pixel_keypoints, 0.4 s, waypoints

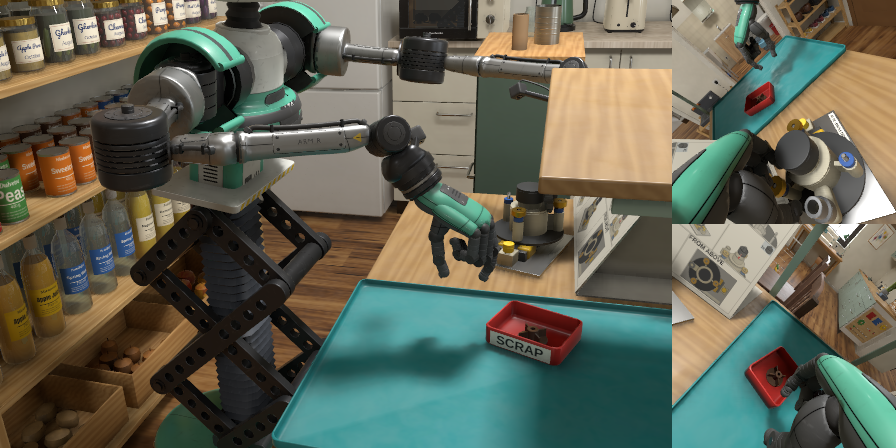R 181 65 983, 5 92 38, 95 7 -29, 24, tips 15 19 125, 15 75 125, 6 43 74, -10 40 66, -21 39 59. L 387 -48 1248, 5 92 39, 42 -37 83, 24, tips 15 -24 125, 13 -83 126, 7 -43 74, -10 -40 65, -22 -39 60. Base. Camera 558, -5 -92 -39

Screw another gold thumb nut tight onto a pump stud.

R628449500610565500642571500t500500500i500500500m500500500r500500500l501500499 L719362498716453497712464501t500500500i502513499m500500500r500500499l500500500 B500500500
